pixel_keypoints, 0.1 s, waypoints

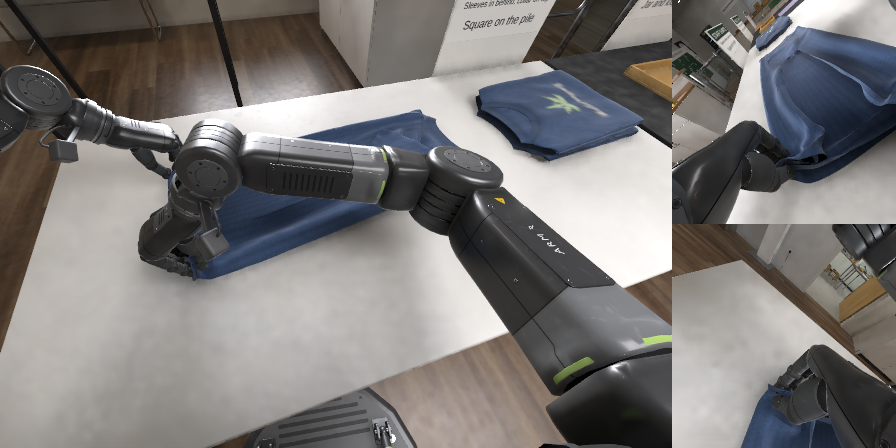R -238 71 462, -1 56 83, -95 25 -18, 1, tips 15 34 124, 21 50 125, 5 50 127, -13 48 122, -28 49 110. L -328 -100 578, 1 55 83, -88 41 -25, 0, tips 16 -40 125, 21 -54 126, 5 -49 126, -13 -47 122, -28 -49 109. Base. Head -9 46. Camera 450, 3 -57 -82

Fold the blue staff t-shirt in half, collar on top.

R323478454366544463355547464t506542478i497476487m500485492r501500500l500500500 L312329465341411471350406471t505457475i498525487m501512493l500500500 B500500500 E499500
